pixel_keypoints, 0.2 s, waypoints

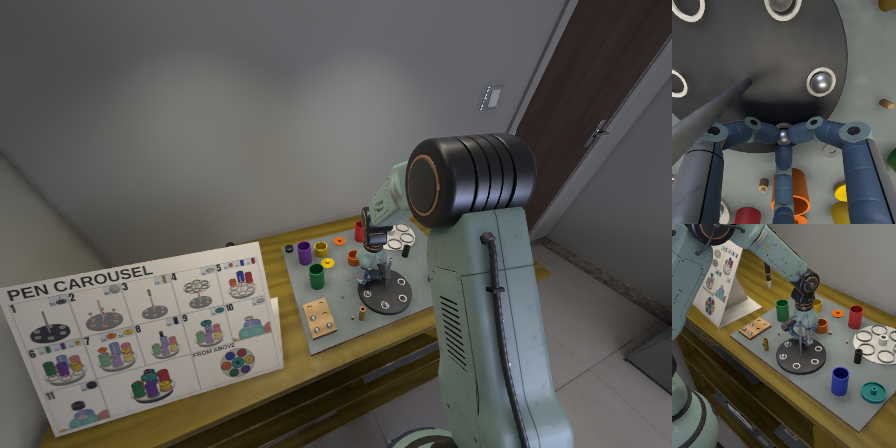R 110 182 762, 0 78 63, -99 -10 12, 10, tips 0 -13 132, 11 6 132, -12 7 132. Base. Camera 649, 0 -78 -62

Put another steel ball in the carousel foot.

R535542500538579499526577501t500495500i504502500m496502500 B500500500
